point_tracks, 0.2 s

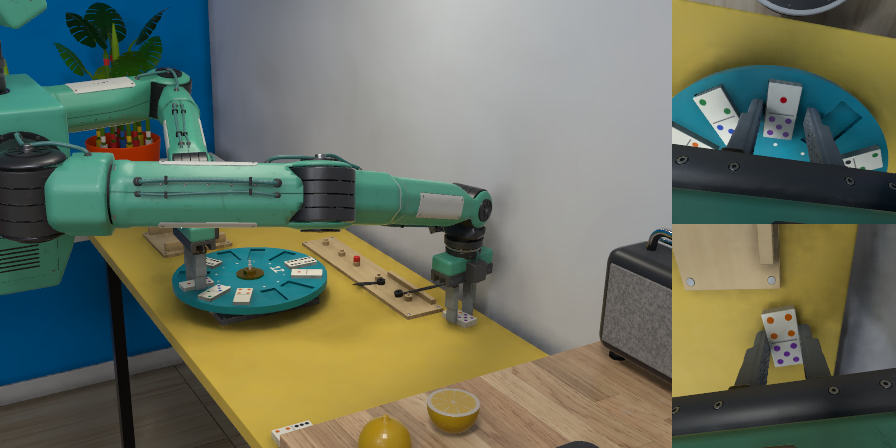R 227 163 1594, 0 94 34, 79 -20 57, 29. L -264 102 1641, -1 94 33, -46 -30 84, 42. Base. Camera 1461, 0 -94 -33
0: (462.1, 251.2, 1.553)
1: (449.1, 315.6, 1.580)
2: (468.0, 308.7, 1.608)
10: (191.9, 217.2, 1.601)
11: (189.8, 271.7, 1.666)
12: (200.3, 283.1, 1.615)
base: (0.000, 0.000, 0.000)

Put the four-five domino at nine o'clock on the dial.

0: (458.9, 240.3, 1.549)
1: (448.5, 304.1, 1.579)
2: (462.4, 299.1, 1.600)
10: (191.3, 205.9, 1.604)
11: (189.3, 260.7, 1.669)
12: (199.8, 271.8, 1.618)
